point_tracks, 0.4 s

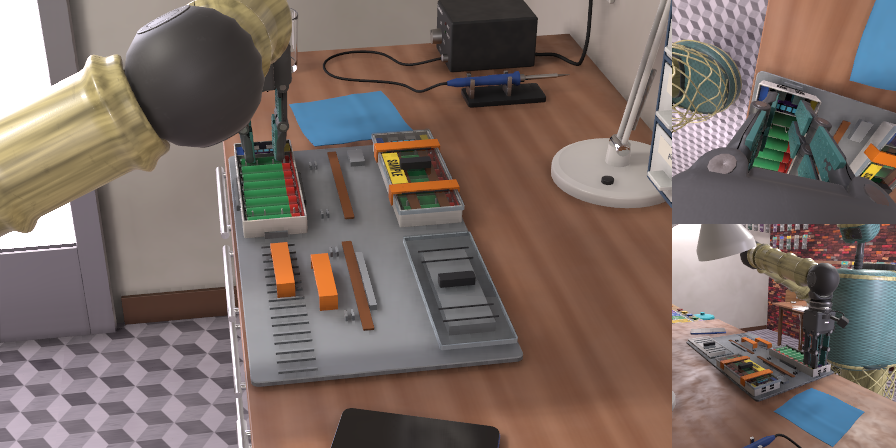R -97 -110 1492, 2 86 51, 99 -9 10, 26. Camera 713, -2 -86 -51
0: (257.0, 56.4, 1.431)
1: (245.0, 141.9, 1.490)
2: (279.3, 139.2, 1.495)

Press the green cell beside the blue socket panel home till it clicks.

0: (263.6, 45.4, 1.416)
1: (251.1, 131.9, 1.476)
2: (285.7, 129.2, 1.481)
